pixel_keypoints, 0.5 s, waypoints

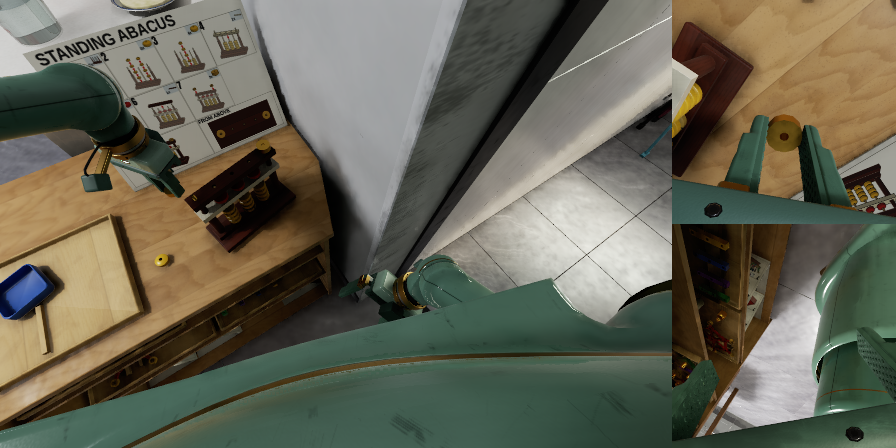R 63 186 631, -57 42 71, 75 63 22, 110. L -326 -71 554, 1 46 89, -94 -31 17, 26. Camera 1323, 0 -45 -89

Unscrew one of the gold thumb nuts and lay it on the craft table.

R566603500 L292416632328462608328473608
